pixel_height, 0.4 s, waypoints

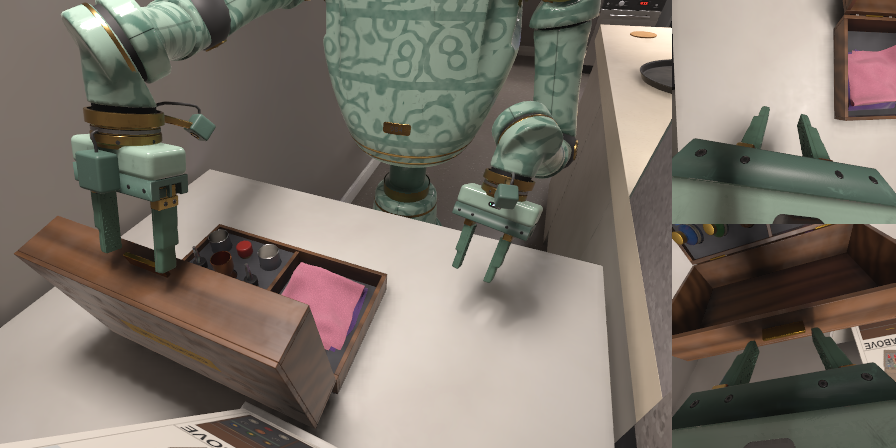R -236 284 307, -15 93 -34, 91 -1 -42, 74. L 197 447 416, -27 90 -34, -78 0 62, 40. Base. Camera 584, -3 64 77, 100 5 0

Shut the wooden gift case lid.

R143260282500501501500 L473266137 B500500500
